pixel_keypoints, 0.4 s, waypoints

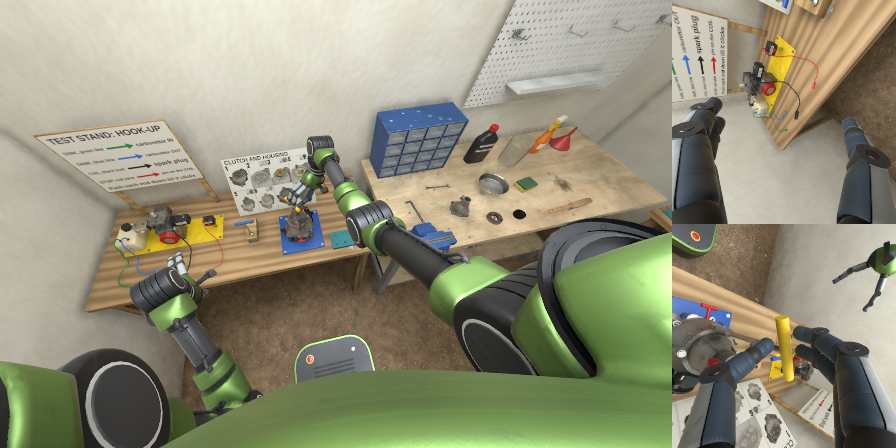R -154 -75 858, -59 78 21, -43 -9 -90, 21, tips 0 -20 145, 12 18 146, -12 19 146. L -458 162 706, -46 -17 87, 39 84 38, 126, tips 0 75 145, 12 -74 147, -12 -74 147. Base. Head -12 58. Camera 1833, 0 -53 -85

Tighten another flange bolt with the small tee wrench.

R476432501460472493456470508t500508500i500492500m500493500 L351600500 B500500500
